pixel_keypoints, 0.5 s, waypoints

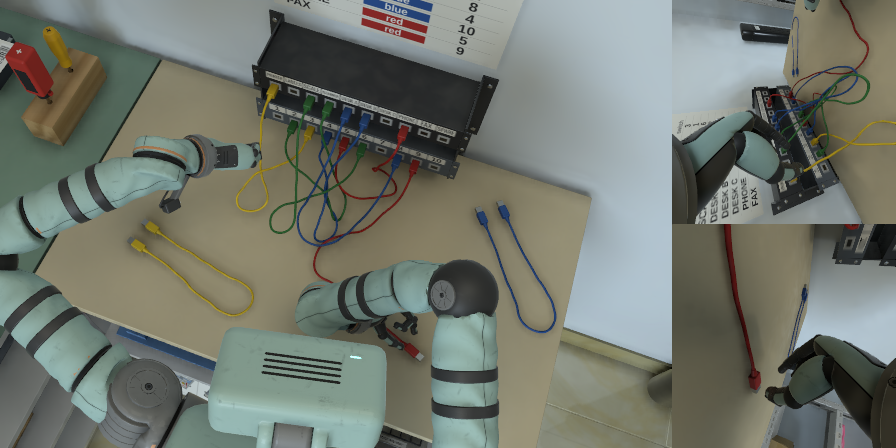R 126 204 1207, 53 74 41, 67 -66 33, 14, tips 13 21 104, 13 58 105, 5 36 62. L -159 -124 1129, -2 -29 96, -100 -1 -3, 14, tips 13 -21 105, 13 -58 106, 6 -36 62. Base. Camera 1219, 3 -42 -91

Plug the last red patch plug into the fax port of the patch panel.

R539612521567688520576672519t500504500i500495500m500500500 L396411500396389500413389500t501499500i500501500m500500499 B500500500
